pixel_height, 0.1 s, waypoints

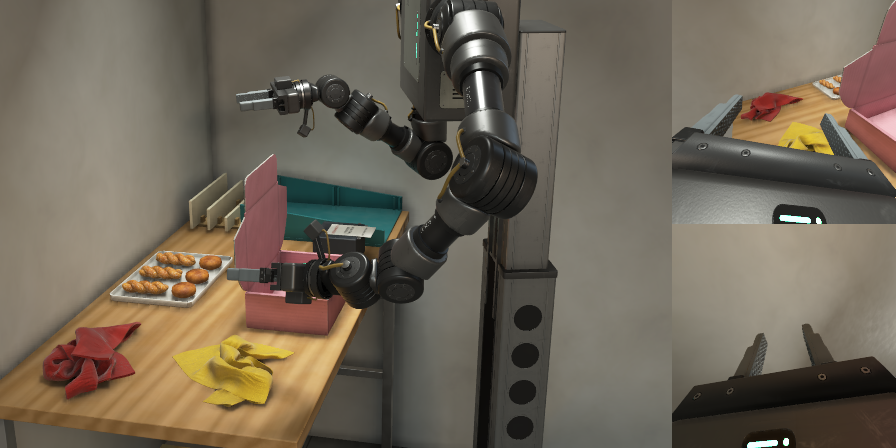R -212 411 2043, -97 7 -22, 23 11 -97, 50. L -145 607 1483, -85 16 50, 52 34 78, 110. Base. Camera 828, 0 33 95, 100 0 0

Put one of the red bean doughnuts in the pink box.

R242101418500500500500 L254274222500500500500 B533498414
